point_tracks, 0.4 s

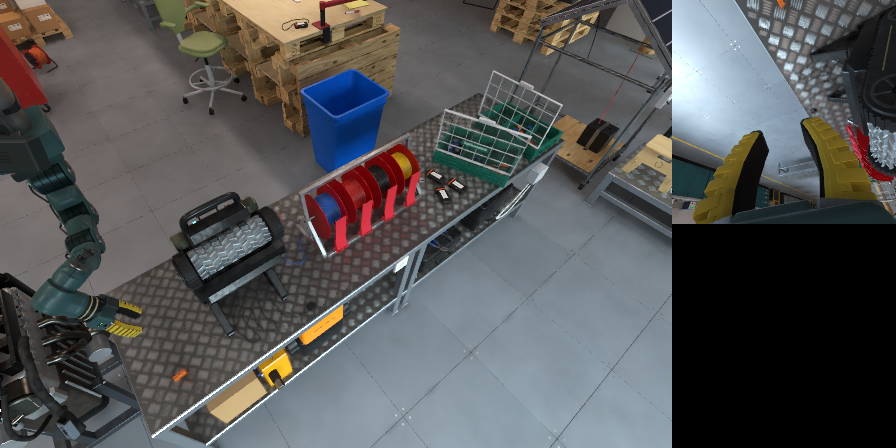R -582 290 1035, 48 47 74, -38 -65 66, 41. Base. Camera 1492, 0 -61 -79
0: (96.9, 310.0, 0.946)
1: (137.0, 330.7, 1.014)
2: (136.9, 313.3, 1.055)
base: (0.000, 0.000, 0.000)

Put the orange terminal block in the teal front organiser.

0: (103.6, 315.2, 0.973)
1: (142.2, 334.8, 1.042)
2: (141.9, 317.9, 1.081)
